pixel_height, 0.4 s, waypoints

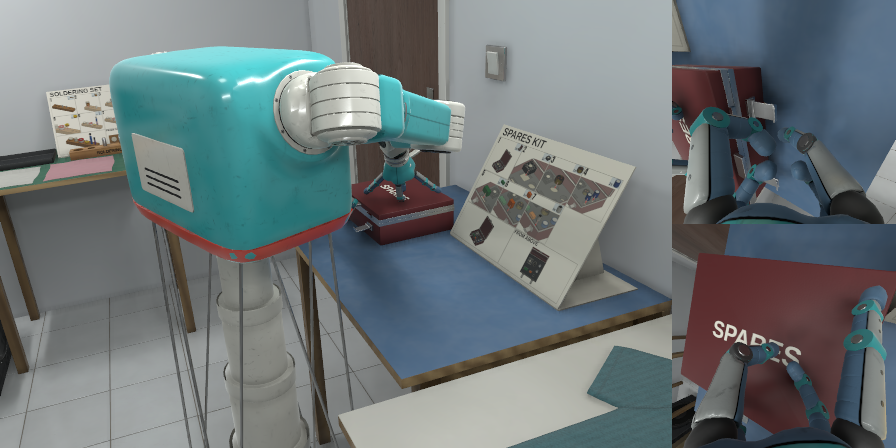R 133 520 1467, 12 87 48, -17 50 -85, 17, tips 0 -17 123, 92 0 112, 0 14 122, -93 0 112. L -25 555 1397, 43 89 16, -34 32 -88, 6, tips 0 0 123, 19 0 91, 0 -19 91, -20 0 91. Base. Camera 620, -3 37 93, 100 7 0

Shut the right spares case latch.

R402196089499500500545t500500500i504500496m500545505r497500497 L347234027500500500499t500500501i500500500m500500500r501500500 B500500500
